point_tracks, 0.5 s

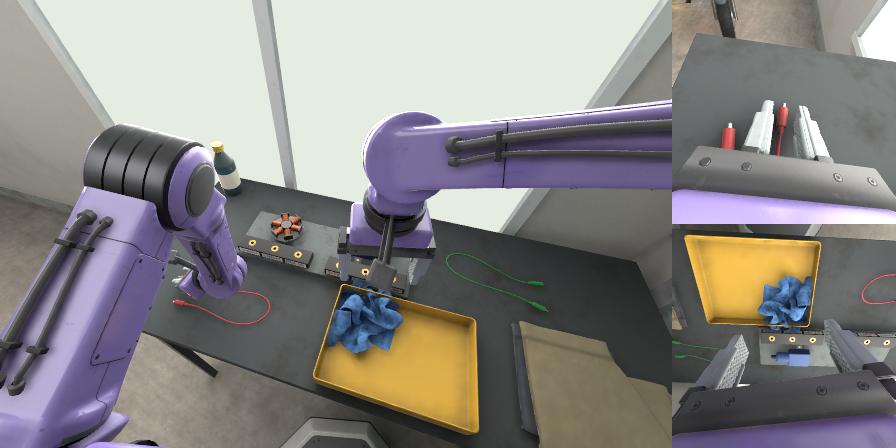R 66 72 425, 0 65 76, -100 -5 4, 94. L -387 136 714, -75 15 65, 38 -70 60, 28. Base. Camera 1372, 0 -65 -76
0: (389.9, 217.2, 0.335)
1: (416.0, 272.2, 0.423)
2: (340.7, 267.8, 0.428)
10: (204.4, 275.0, 0.636)
11: (189.9, 268.7, 0.728)
12: (176.7, 284.0, 0.699)
base: (0.000, 0.000, 0.000)

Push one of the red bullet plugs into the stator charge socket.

10: (205.2, 276.2, 0.640)
11: (190.6, 269.8, 0.732)
12: (177.5, 285.0, 0.703)
